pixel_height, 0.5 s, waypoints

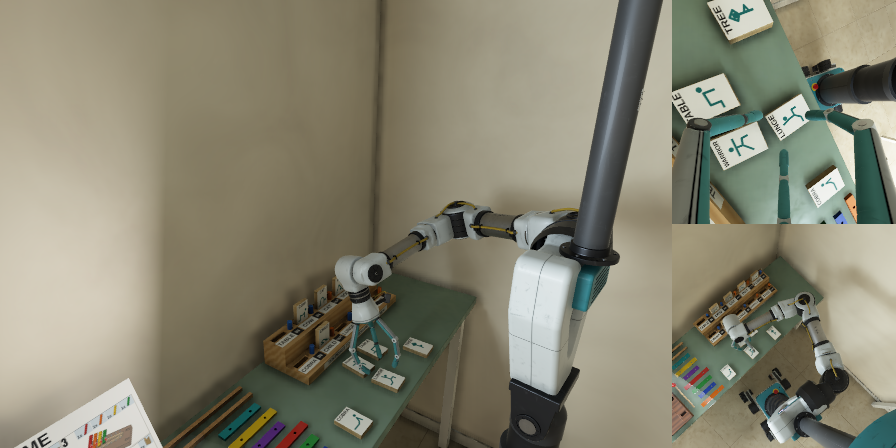R 127 793 977, 28 95 -16, -5 -15 -99, 74, tips 0 -44 199, 37 22 199, -38 22 200. Base. Camera 847, 0 35 94, 100 0 0

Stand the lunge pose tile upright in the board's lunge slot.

R384365052492500490499t500500500i500500500m499500500 B500500500
